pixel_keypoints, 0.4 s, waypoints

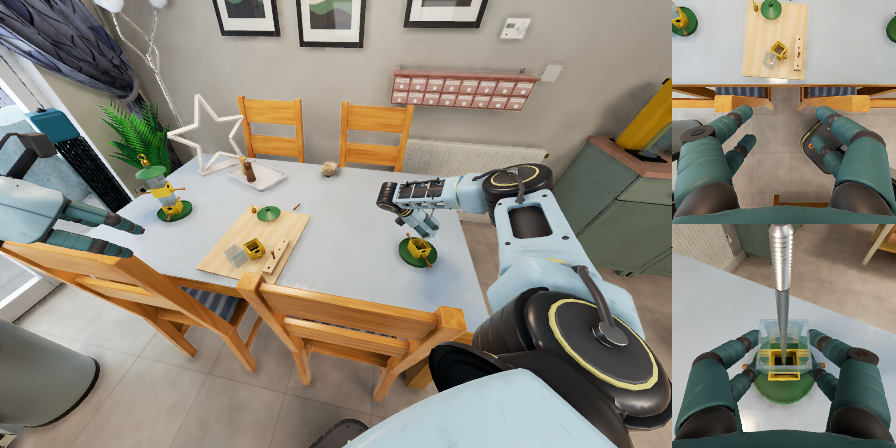R 312 3 773, 71 37 60, 26 66 -71, 43, tips 19 -29 131, 19 30 131, -19 30 131, -19 -30 131. L -353 19 342, 9 35 93, 98 14 -15, 65, tips 18 41 131, 19 -40 131, -19 -40 131, -19 40 131. Base. Head -33 43. Camera 685, 0 -73 -68

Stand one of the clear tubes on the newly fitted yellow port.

R569492535582504525590518540t500513496i500481495m500482496r500516497 L149465500294523499246511501t500500500i500500500m500500499r500500499 B500500500 E500500
